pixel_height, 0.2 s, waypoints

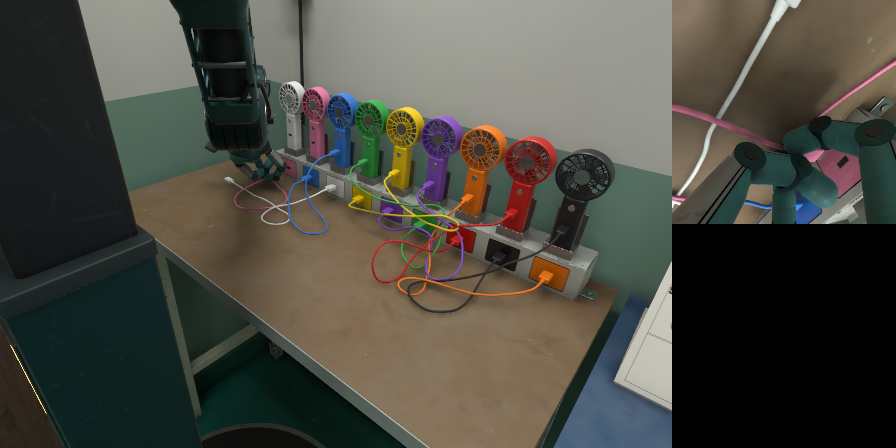R -159 426 923, 28 92 28, 62 -39 68, 15, tips 0 30 107, 8 5 132, -8 5 132. Base. Camera 439, 1 50 86, 100 -1 0

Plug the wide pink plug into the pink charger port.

R268182010498500502485t500500500i487493489m512493488 B500500500
